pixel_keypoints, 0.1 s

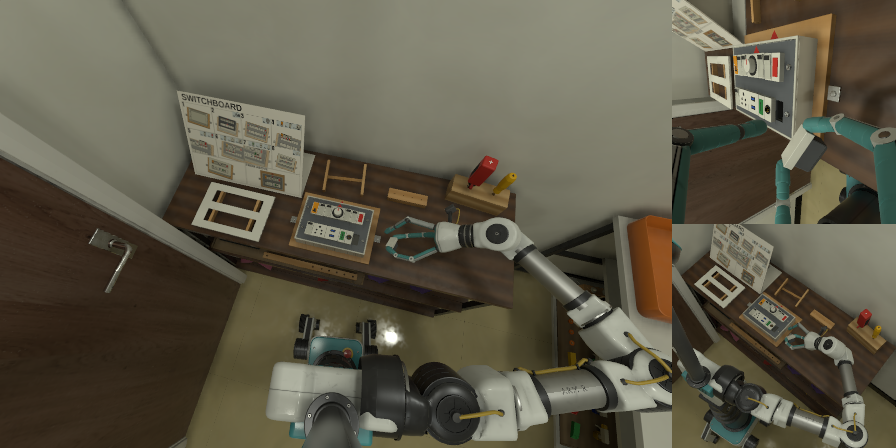R 168 45 868, -77 7 64, 42 80 42, 45, tips 0 -27 200, 26 14 200, -26 14 200. Base. Camera 954, -1 -36 -93

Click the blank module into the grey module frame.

R570518534528507506533521514t500500500i483497497m517498496 B500500500
